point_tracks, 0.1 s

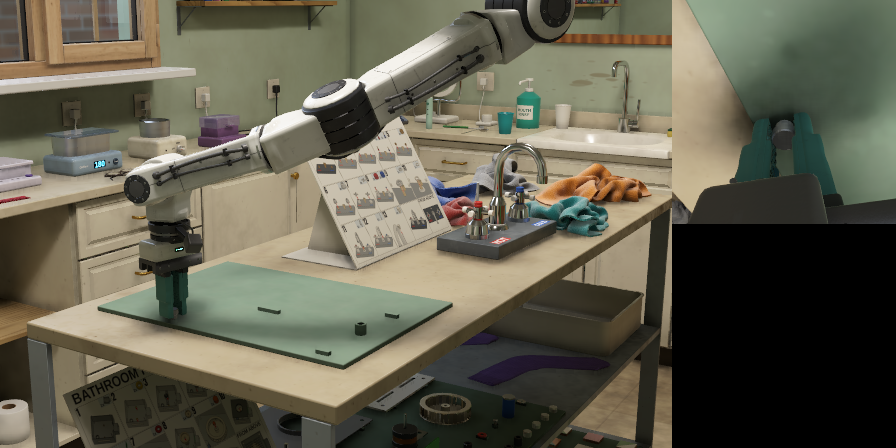R -276 143 1614, 0 97 22, 70 -16 70, 16. Base. Camera 529, 0 -97 -23
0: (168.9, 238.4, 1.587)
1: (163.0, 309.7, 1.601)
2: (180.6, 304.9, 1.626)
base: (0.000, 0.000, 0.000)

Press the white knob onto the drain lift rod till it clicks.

0: (169.1, 235.8, 1.586)
1: (165.1, 306.7, 1.603)
2: (178.9, 302.9, 1.623)
